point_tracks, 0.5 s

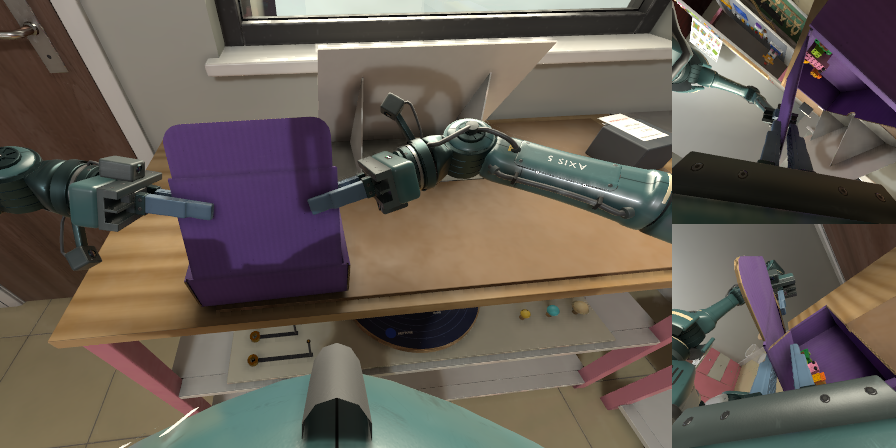R -24 -30 402, -94 33 1, -12 -34 93, 19. L -167 -20 383, 97 15 17, -11 -34 93, 10. Base. Head 0 46. Camera 427, 0 -70 -72
0: (401.7, 170.3, 0.401)
1: (317.9, 204.4, 0.383)
2: (316.2, 196.5, 0.420)
10: (100.2, 191.6, 0.363)
11: (207.6, 203.8, 0.398)
12: (200.5, 210.7, 0.369)
base: (0.000, 0.000, 0.000)
head: (0.002, 0.798)

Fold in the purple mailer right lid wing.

0: (400.0, 170.7, 0.397)
1: (314.8, 203.1, 0.388)
2: (314.0, 198.9, 0.407)
10: (101.4, 191.7, 0.360)
11: (208.7, 205.0, 0.392)
12: (203.2, 210.5, 0.369)
head: (0.005, 0.796)
